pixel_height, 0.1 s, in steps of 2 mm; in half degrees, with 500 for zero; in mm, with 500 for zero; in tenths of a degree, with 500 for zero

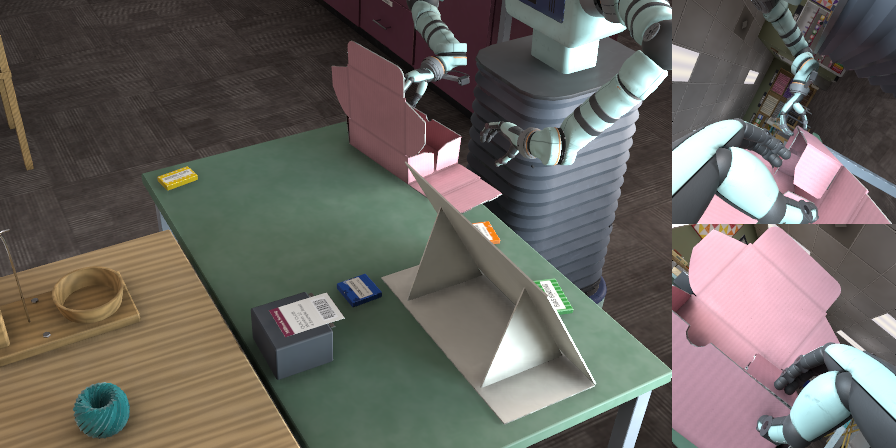R 168 1029 1904, -43 78 -45, -66 -61 -44, 32, tips 13 19 104, 18 61 105, 4 66 105. L 351 997 1634, -44 83 35, 35 52 -78, 49, tips 13 -9 105, 18 -71 106, 4 -72 106. Base. Camera 1901, 0 59 81, 100 0 0

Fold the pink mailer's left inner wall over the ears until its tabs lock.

R401107433500501498485t500503500i500498499m500495500 L504163443515481503488t500489499i500508500m500506499 B500500500
